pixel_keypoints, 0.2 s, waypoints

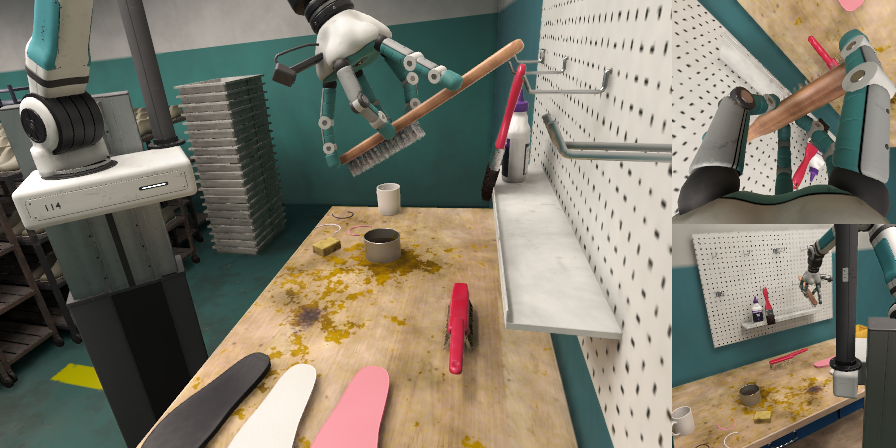R 75 -130 545, 51 86 9, 48 -37 79, 28, tips 0 -22 146, 89 -29 145, 13 18 146, -13 18 146, -100 -33 140. Camera 550, -10 -91 -39

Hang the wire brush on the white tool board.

R514239503555365514564358492t500523487i500500500m493480489r506481490l501500501
